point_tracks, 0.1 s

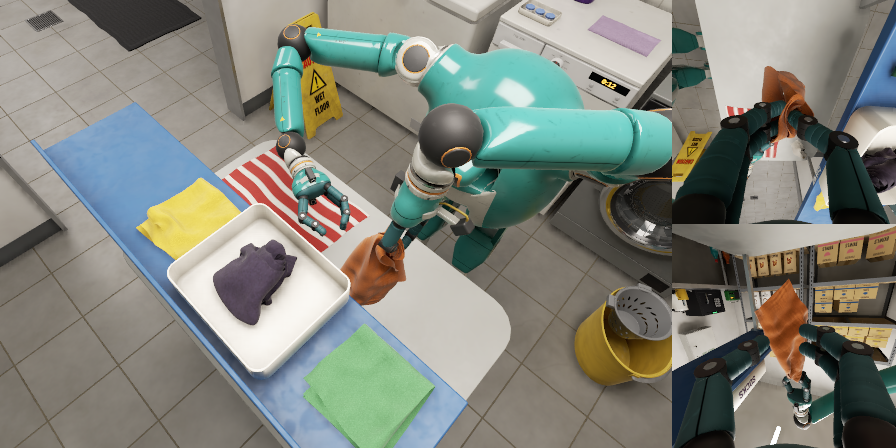R -9 3 925, 43 81 -41, 90 -35 25, 32, tips 0 -25 145, 12 24 147, -12 25 147. L 98 26 678, -14 54 83, -65 58 -49, 0, tips 0 12 146, 12 -5 148, -12 -4 146. Base. Camera 1809, 2 -55 -83
0: (308.8, 182.2, 0.974)
1: (319.8, 228.4, 0.918)
2: (341.4, 220.1, 0.931)
3: (0.000, -0.025, 0.145)
4: (0.012, 0.024, 0.147)
5: (-0.012, 0.025, 0.147)
10: (418.9, 194.5, 0.578)
11: (392.6, 242.8, 0.673)
12: (399.8, 235.3, 0.683)
13: (0.000, 0.012, 0.146)
14: (0.012, -0.005, 0.148)
15: (-0.012, -0.004, 0.146)
base: (0.000, 0.000, 0.000)

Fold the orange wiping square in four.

0: (308.7, 182.2, 0.974)
1: (319.8, 228.4, 0.918)
2: (341.3, 220.2, 0.931)
3: (0.000, -0.025, 0.146)
10: (418.7, 194.5, 0.578)
11: (392.5, 242.8, 0.673)
12: (399.7, 235.3, 0.683)
13: (0.000, -0.021, 0.125)
14: (0.012, 0.023, 0.131)
15: (-0.012, 0.020, 0.132)
